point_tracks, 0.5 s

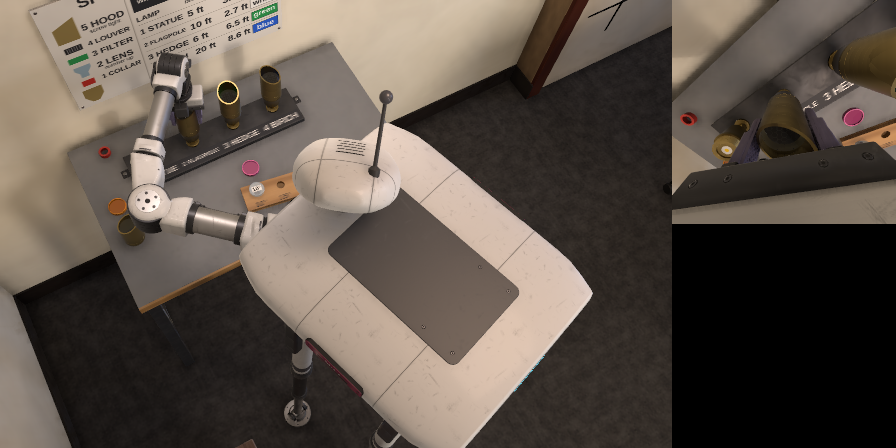R -398 -279 1848, -5 41 91, 99 -9 9, 57. Base. Camera 1719, 5 -41 -91
0: (178.6, 92.1, 1.739)
1: (171.1, 119.5, 1.845)
2: (200.4, 117.2, 1.852)
base: (0.000, 0.000, 0.000)

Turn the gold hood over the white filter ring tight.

0: (178.5, 91.6, 1.737)
1: (168.3, 119.3, 1.842)
2: (202.9, 116.6, 1.851)
